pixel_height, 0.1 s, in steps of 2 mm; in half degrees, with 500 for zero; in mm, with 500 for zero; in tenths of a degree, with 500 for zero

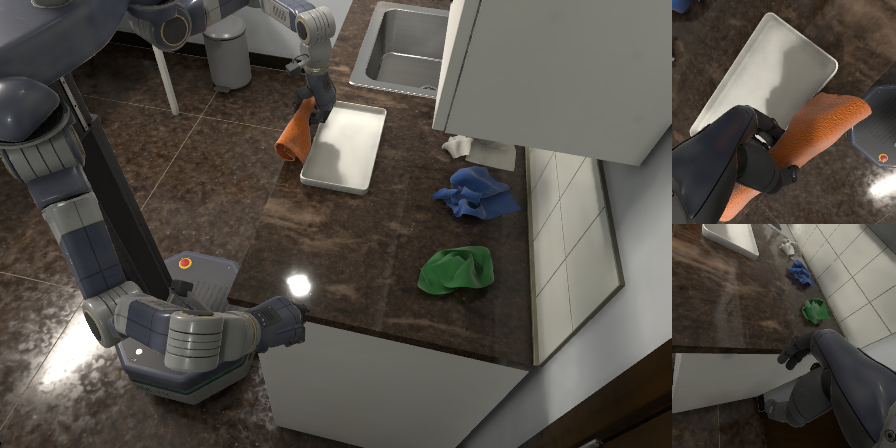R -74 758 350, 6 100 6, 74 -9 67, 49, tips 15 15 124, 24 79 125, 7 79 125, -10 40 66, -22 39 60. L -59 755 947, -53 81 26, -73 -59 35, 23, tips 16 -28 125, 21 -65 126, 4 -66 126, -12 -61 122, -28 -62 109. Base. Camera 1761, 3 79 62, 100 -3 0

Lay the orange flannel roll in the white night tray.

R278334501500500500501t500500500i500500500m500500500r500500500l500500500 L310114503500496500484t499497499i500503499m500500500r500501500l500500500 B500500500
